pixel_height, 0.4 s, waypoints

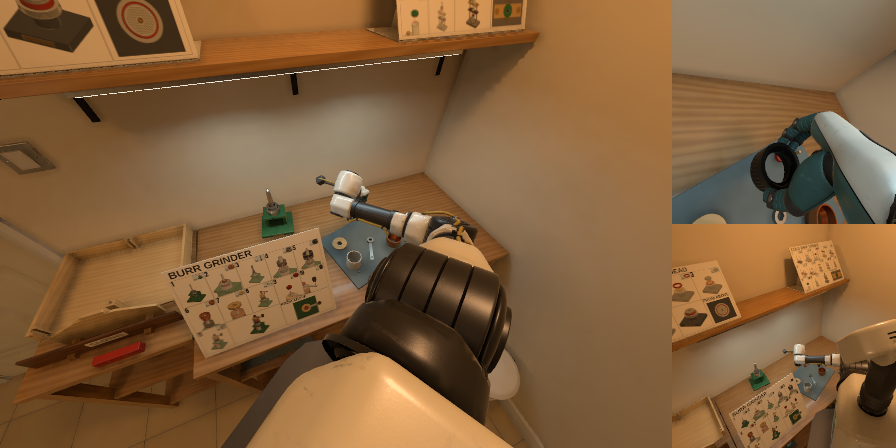R 62 620 631, 0 100 0, 38 0 93, 53, tips 15 12 124, 23 80 125, 6 80 125, -10 42 56, -22 42 51. Base. Head -55 49. Camera 772, 0 75 66, 100 0 0

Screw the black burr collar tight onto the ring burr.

R327195203500448501486t500515498i499492499m500492498r499500501l500500500 B500500500
